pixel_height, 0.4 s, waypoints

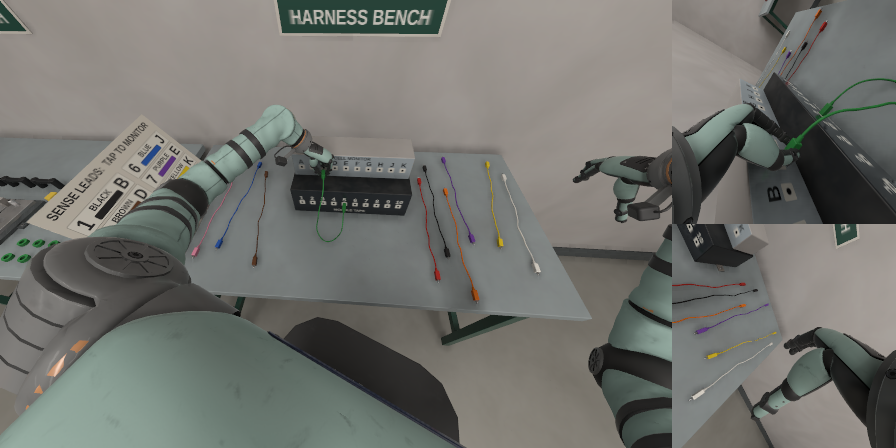R 490 318 286, 40 92 4, -9 -1 100, 81, tips 13 -10 103, 18 89 104, 3 90 105. L -45 480 541, 1 98 18, -100 0 4, 2, tips 14 -28 104, 13 -48 106, 6 -37 54. Base. Head 26 53. Camera 629, -1 81 58, 100 1 0

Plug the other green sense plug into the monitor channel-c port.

R599195312t500500500i500500500 L322170151500506500498t500494499i501507498m500500501 B500500500
